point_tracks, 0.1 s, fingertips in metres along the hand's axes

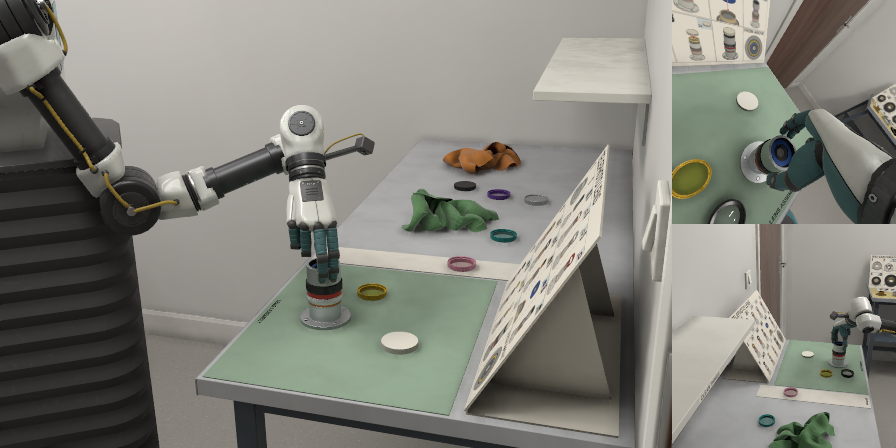R -19 65 1295, 4 94 34, 14 33 -93, 65, tips 14 7 125, 24 86 126, 6 87 126, -10 40 63, -21 38 57. Base. Camera 604, -3 -94 -34
0: (320.1, 192.3, 1.254)
1: (320.0, 253.6, 1.335)
2: (326.6, 273.7, 1.256)
3 thumb: (0.014, 0.007, 0.125)
4 index: (0.024, 0.086, 0.126)
5 middle: (0.006, 0.087, 0.126)
6 ring: (-0.010, 0.040, 0.063)
7 little: (-0.021, 0.038, 0.057)
base: (0.000, 0.000, 0.000)

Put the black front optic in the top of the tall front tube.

0: (319.9, 188.6, 1.252)
1: (317.4, 250.4, 1.332)
2: (329.0, 269.7, 1.254)
5 middle: (0.006, 0.088, 0.126)
6 ring: (-0.010, 0.040, 0.065)
7 little: (-0.021, 0.038, 0.058)
